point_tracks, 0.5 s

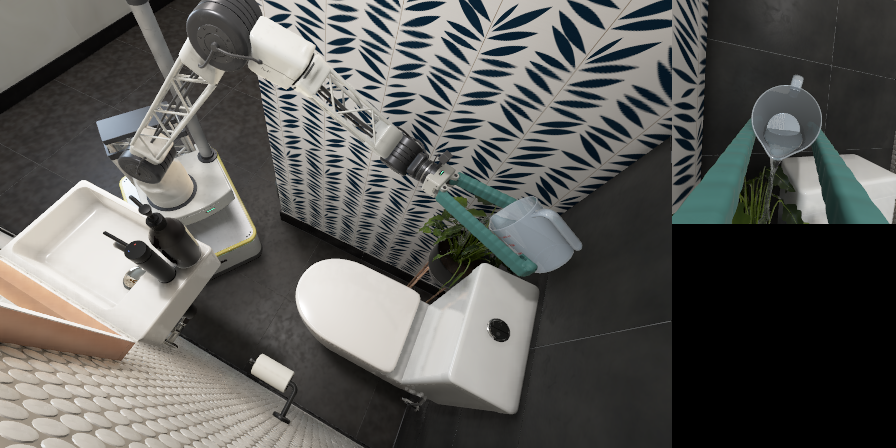R 482 54 741, 73 60 -32, -69 64 -35, 114. Camera 1170, 6 -47 -88
0: (492.3, 215.6, 0.780)
1: (549.7, 227.5, 0.765)
2: (523.9, 265.0, 0.718)

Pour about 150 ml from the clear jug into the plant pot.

0: (493.1, 214.3, 0.775)
1: (551.1, 226.5, 0.755)
2: (526.8, 262.0, 0.711)
